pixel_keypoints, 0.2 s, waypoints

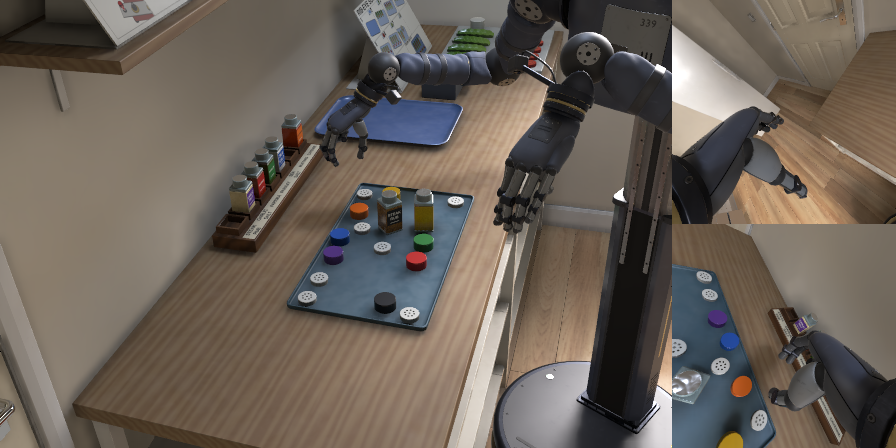R 27 -158 1826, 6 83 55, -94 23 -25, 49, tips 15 15 124, 24 79 125, 6 79 125, -10 41 66, -21 39 59. L 281 -31 1149, 7 84 54, 71 -42 56, 96, tips 15 12 123, 21 -106 124, 4 -106 125, -13 -107 122, -28 -104 102. Base. Camera 1882, -7 -84 -54

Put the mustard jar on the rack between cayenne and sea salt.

R540342485554404491529420480t500500500i500500500m500500500r500500500l500501499 L694358499 B500500500
